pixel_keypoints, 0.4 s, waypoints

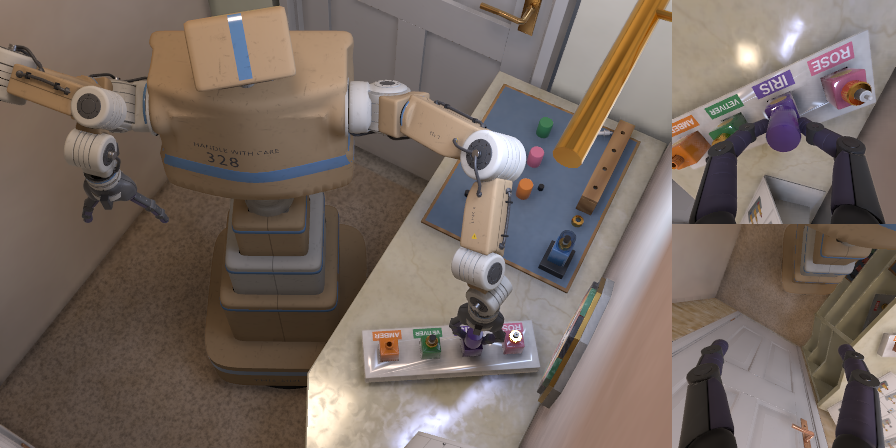R -407 -13 1561, 2 47 88, 100 1 -3, 126, tips 0 -74 146, 0 74 147. L 293 240 1714, 3 48 88, 95 25 -17, 27, tips 0 22 145, 0 -22 146. Base. Camera 2571, -2 -47 -88

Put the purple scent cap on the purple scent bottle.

R274441500253488500328489500 L644633495646668496627661495t500502500i500499500 B501500500
